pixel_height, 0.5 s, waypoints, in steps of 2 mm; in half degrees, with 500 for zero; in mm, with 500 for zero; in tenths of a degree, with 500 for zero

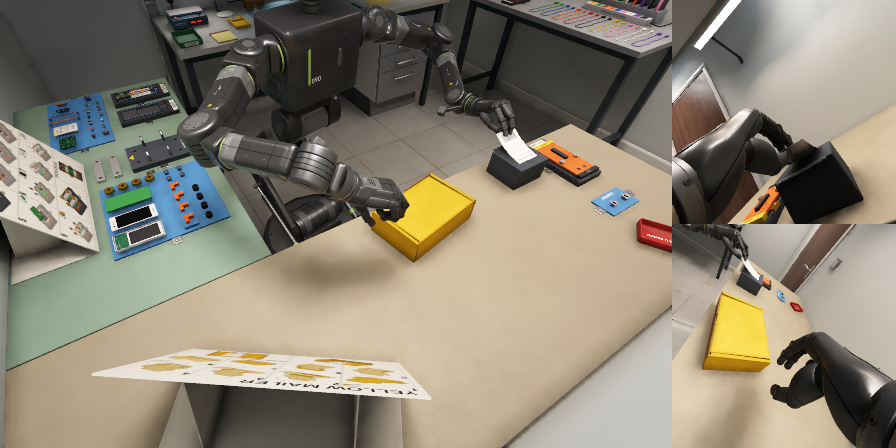R 96 554 542, 20 98 5, 95 -21 22, 32, tips 15 23 125, 23 70 126, 6 71 126, -10 40 66, -21 39 60. L 508 610 953, 45 47 -76, -24 88 40, 0, tips 15 -40 123, 24 -51 125, 6 -51 124, -10 -41 57, -22 -40 52. Base. Camera 1524, 0 73 69, 100 1 0

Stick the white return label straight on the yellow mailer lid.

R381217485t500500500i500500500r500500500l500500500 L514121479500500500500t501487495i498508497m499507497r500500500l500500500 B500500500
